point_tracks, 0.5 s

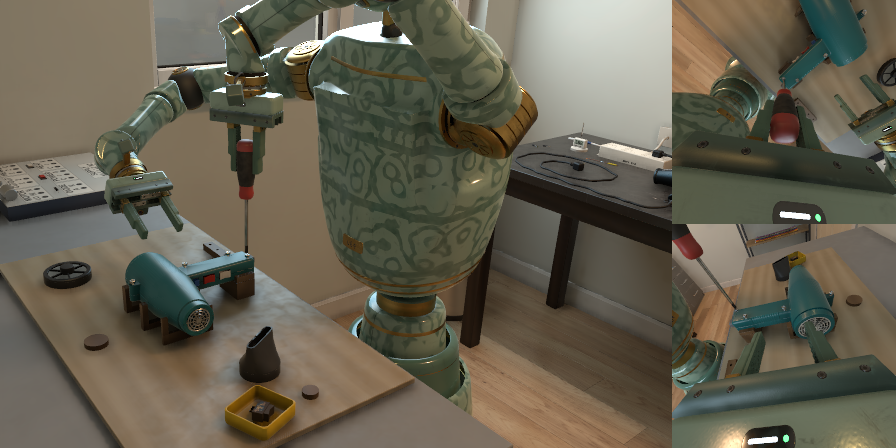R -313 6 1204, 54 68 -49, -78 20 -59, 56. L -149 -99 1132, -5 93 37, -95 -15 27, 29. Base. Camera 586, 4 -93 -37
0: (132.7, 182.4, 1.263)
1: (179.0, 222.1, 1.227)
2: (139.0, 230.6, 1.182)
10: (245.6, 92.0, 1.088)
11: (232.5, 161.9, 1.139)
12: (259.1, 165.7, 1.125)
base: (0.000, 0.000, 0.000)

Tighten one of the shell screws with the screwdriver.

0: (132.9, 182.2, 1.264)
1: (179.1, 221.8, 1.227)
2: (139.1, 230.2, 1.182)
10: (245.7, 95.8, 1.091)
11: (239.5, 167.6, 1.131)
12: (251.8, 166.8, 1.139)
